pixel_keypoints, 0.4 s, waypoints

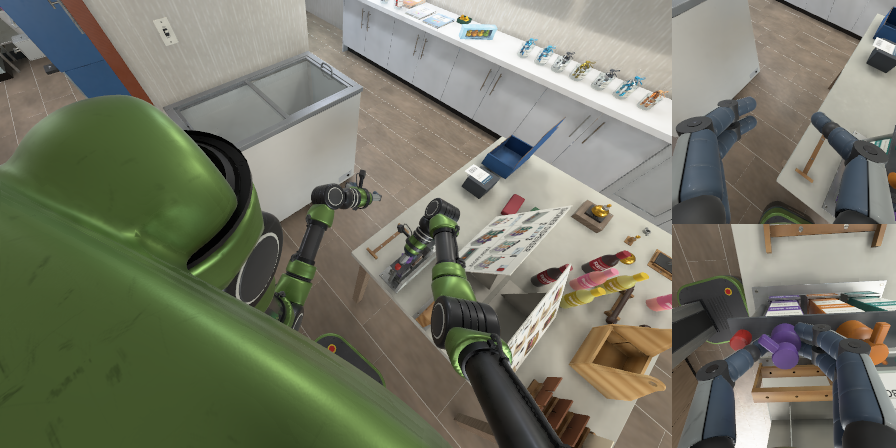R 263 124 902, 0 51 86, 75 -57 34, 23, tips 0 -21 144, 12 19 146, -12 19 146. L 102 -120 889, 26 -29 92, 94 30 -18, 61, tips 0 39 145, 12 -38 147, -12 -38 146. Base. Camera 1008, 0 -51 -86

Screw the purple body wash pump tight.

R579527500569552502573545497t500519493i500484495m500486495 L521459499540455498516444501t500500500i500500500m500500500 B500500500
